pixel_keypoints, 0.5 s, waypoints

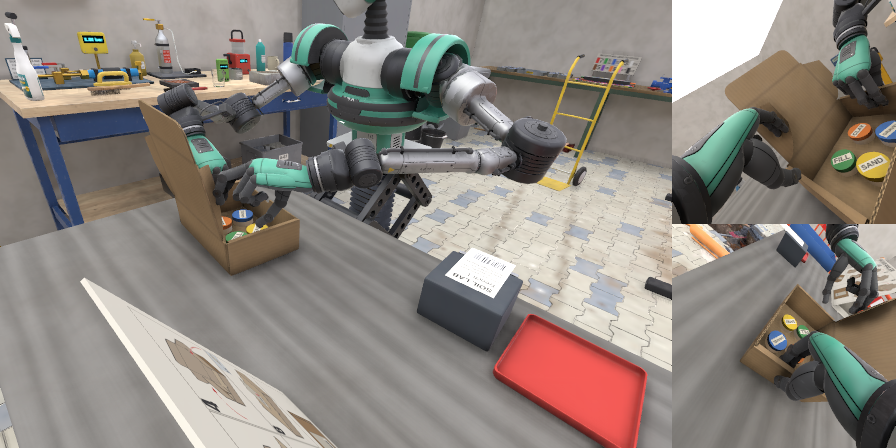R -272 -61 809, -7 87 49, 69 39 -60, 3, tips 15 37 124, 22 55 125, 7 54 124, -10 42 56, -22 42 51. L -161 -26 614, -63 69 34, 77 54 34, 61, tips 16 -9 124, 24 -85 126, 7 -86 125, -10 -40 66, -21 -39 60. Base. Camera 409, 7 -87 -49

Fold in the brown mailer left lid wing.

R375393509379466508382469513t505534484i498484493m498486493r500500500l500500500 L459383421458493445412459486t500500500i500500500m499498501r500500500l500500500 B500500500
